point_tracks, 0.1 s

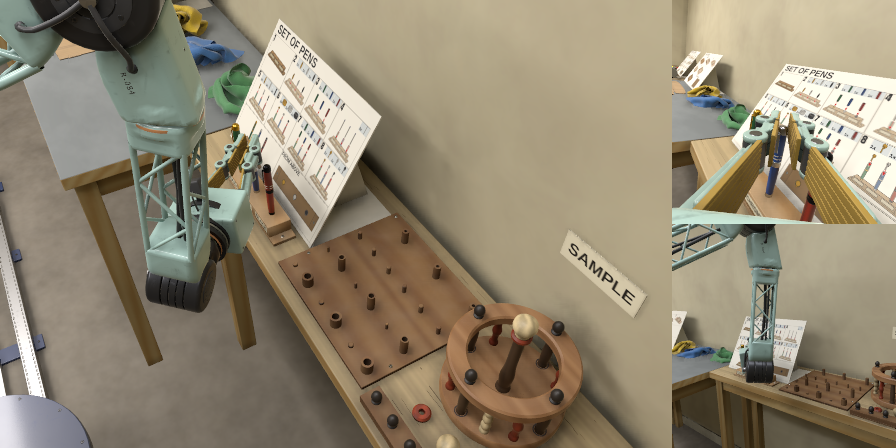R -171 -147 1154, 19 -69 70, 98 8 -19, 13. Camera 869, 0 -71 -71
0: (226.2, 187.1, 1.070)
1: (237.8, 146.0, 1.157)
2: (254.2, 146.9, 1.151)

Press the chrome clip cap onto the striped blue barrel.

0: (226.1, 185.3, 1.067)
1: (241.1, 145.0, 1.153)
2: (251.0, 145.5, 1.150)
